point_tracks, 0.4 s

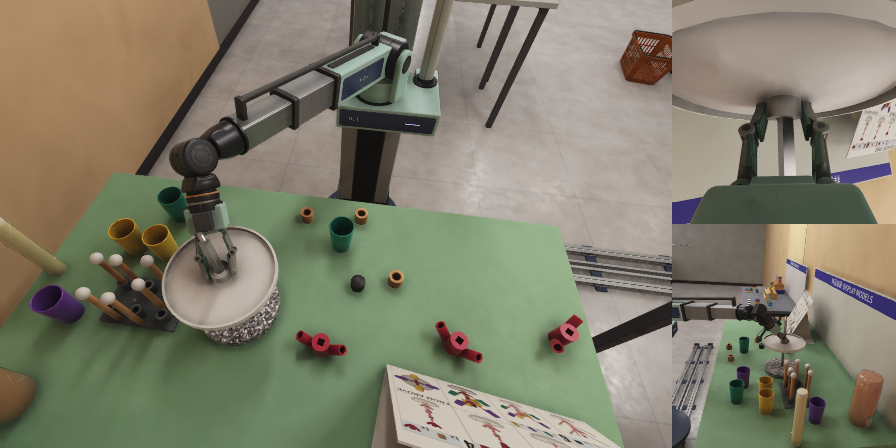R -240 94 688, 15 97 21, 98 -18 13, 41. Base. Camera 815, 2 -58 -82
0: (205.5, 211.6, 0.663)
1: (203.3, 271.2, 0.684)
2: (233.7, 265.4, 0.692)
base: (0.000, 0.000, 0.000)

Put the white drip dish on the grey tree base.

0: (219.4, 239.7, 0.749)
1: (219.2, 291.4, 0.770)
2: (241.8, 287.0, 0.777)
